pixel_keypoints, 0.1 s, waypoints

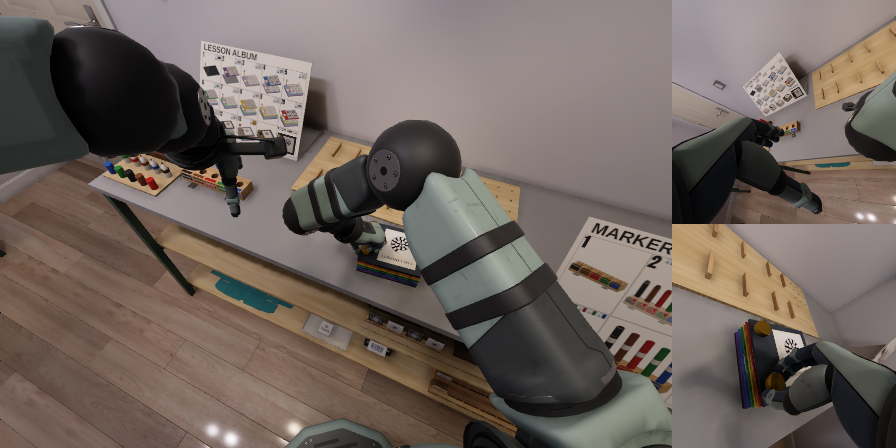R 71 60 707, 0 64 77, 94 -25 21, 22, tips 14 21 105, 20 57 106, 5 56 105, -9 36 46. L -148 -57 440, 0 63 77, 21 76 -62, 81, tips 13 10 103, 18 -89 104, 3 -89 105, -11 -90 102. Base. Camera 1457, 0 -63 -77

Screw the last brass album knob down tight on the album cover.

R533486501523547489534526513t500497500i500503500m500503500r500500500 L373328500400478500400409500 B500500500
